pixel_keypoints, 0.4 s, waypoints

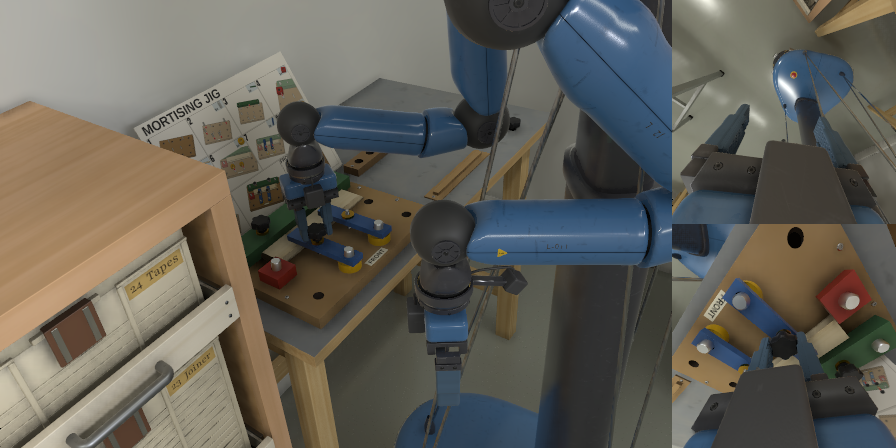R -39 10 1220, 11 81 58, -95 26 -19, 36. L 146 190 863, 11 81 58, 6 -59 81, 94. Base. Camera 1596, -11 -81 -58

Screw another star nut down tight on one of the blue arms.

R470428499488513484469502514 L606612499 B500500500
